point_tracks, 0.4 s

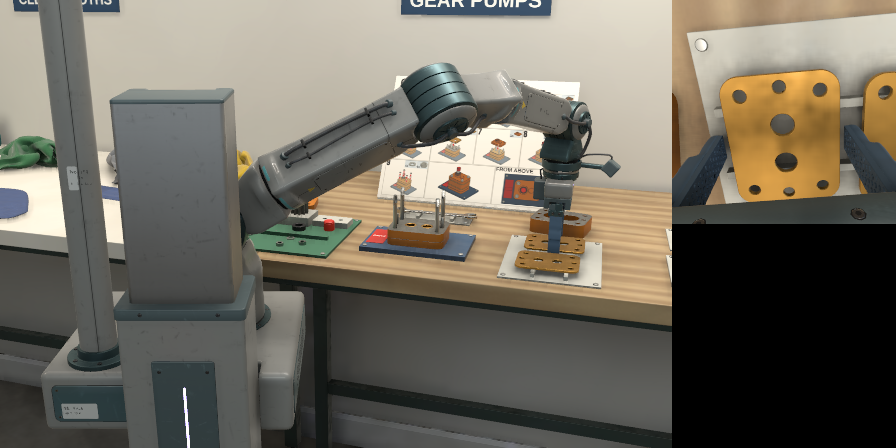R 410 28 1442, 1 95 31, -32 29 -90, 91. Camera 492, -1 -95 -31
0: (559.5, 175.5, 1.405)
1: (556.1, 228.9, 1.492)
2: (552.5, 247.4, 1.392)

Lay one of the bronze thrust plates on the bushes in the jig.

0: (559.6, 175.6, 1.405)
1: (556.1, 230.4, 1.484)
2: (553.0, 246.0, 1.400)
